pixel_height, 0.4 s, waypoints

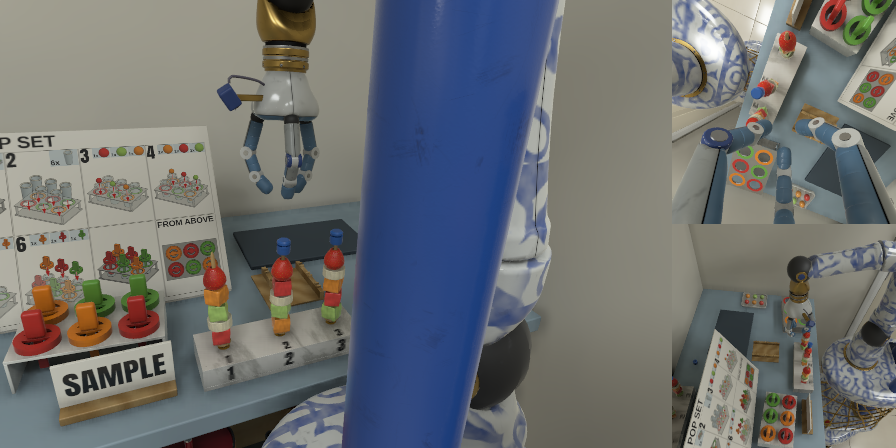R -62 200 595, 0 99 -12, -32 12 94, 32, tips 0 -24 147, 21 12 147, -21 12 146. Base. Camera 438, 2 40 92, 100 -5 0

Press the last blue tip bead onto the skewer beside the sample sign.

R276172227492551512500t500501500i500500500m500500500
